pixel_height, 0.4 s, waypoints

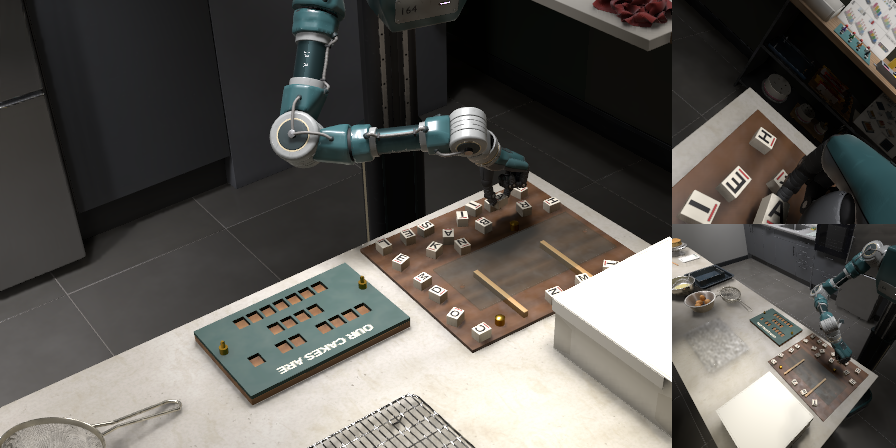R 243 1199 1799, 0 100 -1, 77 0 64, 12, tips 15 28 124, 16 66 125, 6 44 70, -10 40 63, -21 39 57. Base. Camera 1268, -4 57 82, 100 7 0

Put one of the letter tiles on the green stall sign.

R471202096500540500488t501512497i501488497m500500496r500500496l500500497 B500500500
